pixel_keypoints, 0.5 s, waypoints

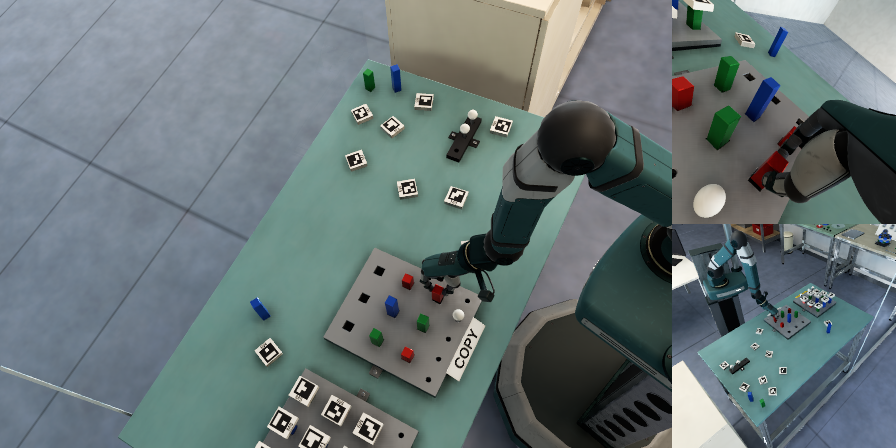R 225 144 1310, 8 58 81, -93 -24 27, 8, tips 16 29 124, 16 60 125, 7 45 63. Base. Camera 1322, -15 -45 -88

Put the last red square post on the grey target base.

R603556509604601509595596507t501508498i501494498m500499501
